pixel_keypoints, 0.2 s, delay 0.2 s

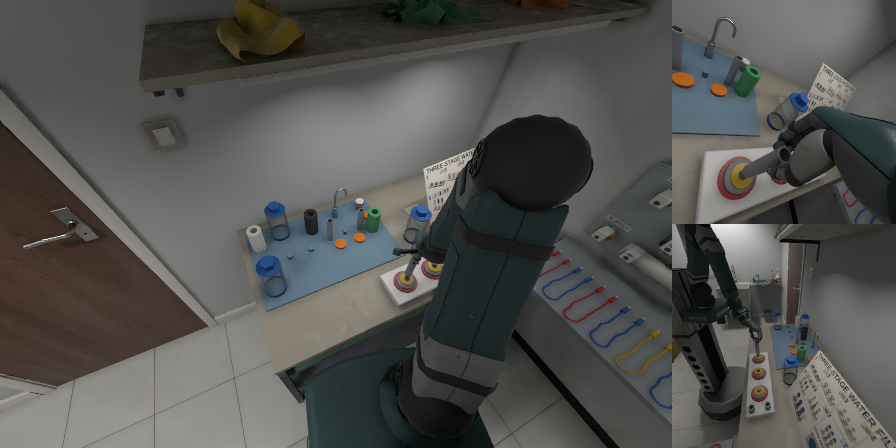R 254 105 836, 0 66 75, 29 -72 63, 17, tips 15 28 124, 23 60 125, 6 60 125. Base. Head -10 49. Camera 893, 0 -66 -75

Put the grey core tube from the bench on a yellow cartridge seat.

R587516511577555516578547504t501510497i499495498m500495498 B500500500
